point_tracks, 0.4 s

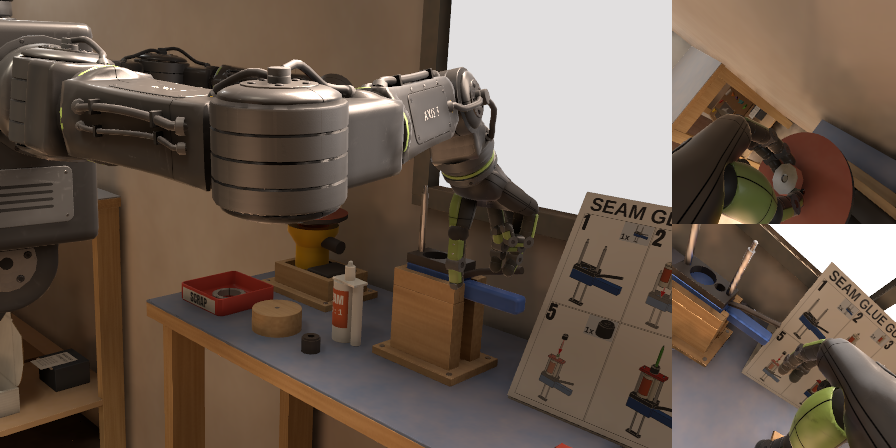R 167 53 901, -3 97 24, 73 -14 66, 70, tips 15 4 125, 24 89 125, 6 90 126, -10 40 66, -22 39 60. L -39 -40 1413, -4 97 24, 36 24 -90, 24, tips 15 -28 124, 23 -67 125, 6 -66 125, -10 -40 63, -21 -39 56. Base. Camera 465, 4 -97 -24
0: (487.9, 166.3, 0.872)
1: (454.9, 276.0, 0.871)
2: (502.6, 261.8, 0.931)
3: (0.015, 0.004, 0.125)
4: (0.024, 0.089, 0.125)
5: (0.006, 0.090, 0.126)
6: (-0.010, 0.040, 0.066)
7: (-0.022, 0.039, 0.060)
10: (315.9, 134.9, 1.383)
11: (317.6, 203.5, 1.393)
12: (309.6, 198.2, 1.433)
13: (0.015, -0.028, 0.124)
14: (0.023, -0.067, 0.125)
15: (0.006, -0.066, 0.125)
16: (-0.010, -0.040, 0.063)
17: (-0.021, -0.039, 0.056)
base: (0.000, 0.000, 0.000)

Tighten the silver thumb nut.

0: (486.8, 166.1, 0.872)
1: (453.8, 275.8, 0.871)
2: (501.8, 261.5, 0.932)
4: (0.024, 0.090, 0.125)
6: (-0.010, 0.041, 0.065)
7: (-0.021, 0.039, 0.060)
10: (315.3, 135.1, 1.384)
11: (309.2, 202.3, 1.402)
12: (317.4, 199.5, 1.426)
13: (0.017, -0.042, 0.121)
14: (0.022, -0.060, 0.123)
15: (0.006, -0.059, 0.123)
16: (-0.010, -0.040, 0.058)
17: (-0.020, -0.039, 0.053)
